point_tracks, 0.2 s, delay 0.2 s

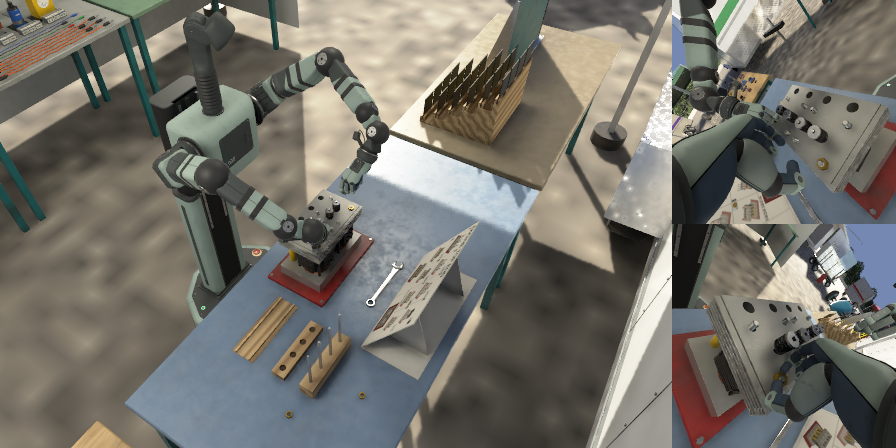R -55 66 1606, 1 67 74, 21 -72 66, 6, tips 15 25 90, 16 51 92, 6 38 52, -8 36 47. L 48 -103 1651, 2 68 74, 71 -53 47, 15, tips 14 -20 91, 14 -58 91, 5 -37 63, -8 -34 55. Base. Camera 1428, -1 -68 -74
0: (315.0, 217.7, 1.517)
1: (315.7, 248.1, 1.597)
2: (317.7, 241.5, 1.615)
3: (0.015, 0.025, 0.090)
4: (0.016, 0.051, 0.092)
5: (0.006, 0.038, 0.052)
6: (-0.008, 0.036, 0.047)
10: (350.5, 160.2, 1.562)
11: (354.2, 187.0, 1.659)
12: (346.4, 192.5, 1.642)
13: (0.014, -0.020, 0.091)
14: (0.014, -0.058, 0.091)
15: (0.005, -0.037, 0.063)
16: (-0.008, -0.034, 0.055)
base: (0.000, 0.000, 0.000)

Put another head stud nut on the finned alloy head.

0: (315.5, 217.3, 1.518)
1: (314.5, 246.4, 1.602)
2: (319.5, 242.9, 1.611)
3: (0.016, 0.034, 0.087)
4: (0.017, 0.042, 0.087)
10: (350.4, 160.3, 1.562)
11: (354.1, 187.1, 1.658)
12: (346.4, 192.6, 1.642)
13: (0.014, -0.020, 0.090)
14: (0.014, -0.058, 0.092)
